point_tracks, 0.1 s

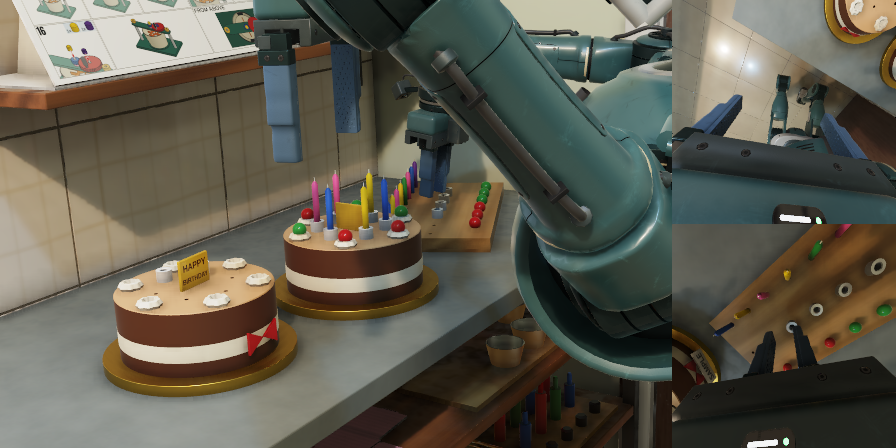R 147 -57 1506, -6 94 34, 60 -24 76, 26. L -13 -74 796, 6 96 27, 38 -27 88, 110. Base. Camera 427, -6 -96 -27
0: (439.2, 108.0, 1.465)
1: (424.0, 188.6, 1.489)
2: (439.9, 182.1, 1.524)
10: (308.3, -23.2, 0.765)
11: (348.6, 116.4, 0.854)
12: (283.7, 146.7, 0.739)
base: (0.000, 0.000, 0.000)

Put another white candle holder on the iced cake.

0: (443.9, 111.6, 1.475)
1: (428.8, 191.6, 1.498)
2: (444.5, 184.9, 1.533)
10: (307.9, -22.9, 0.764)
11: (348.3, 116.7, 0.854)
12: (283.2, 147.0, 0.739)
